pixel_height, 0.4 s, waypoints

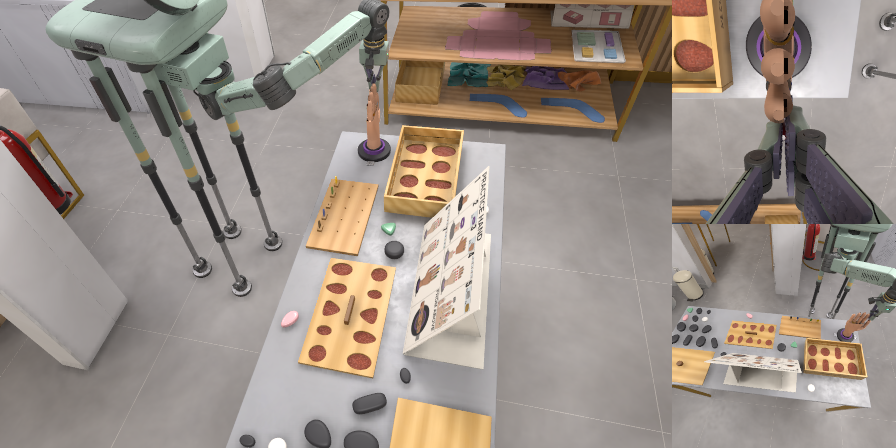R 38 908 1367, -2 100 1, -97 -3 24, 1. Base. Camera 1125, -7 75 65, 100 10 0

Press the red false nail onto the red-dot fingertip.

R374090202500500501499 B500500500
